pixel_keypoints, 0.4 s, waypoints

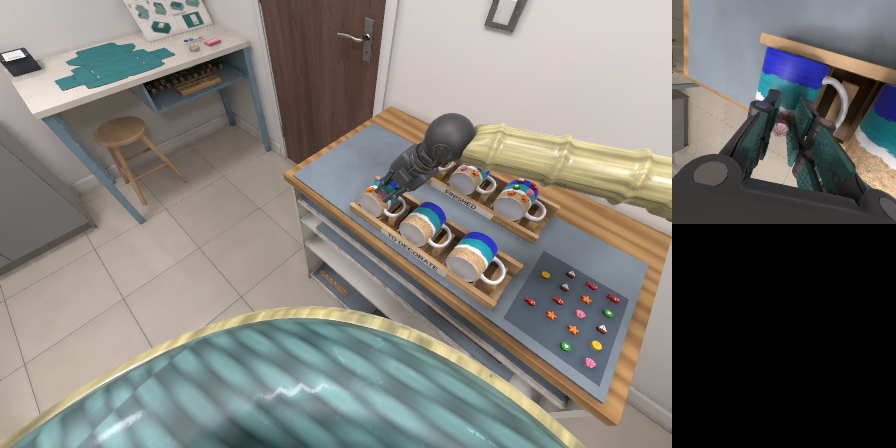R 137 -90 715, -31 29 90, 64 77 -3, 19. Base. Camera 1437, 0 -61 -80

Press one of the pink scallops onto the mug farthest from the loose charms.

R575417514547445512552454513 B500500500
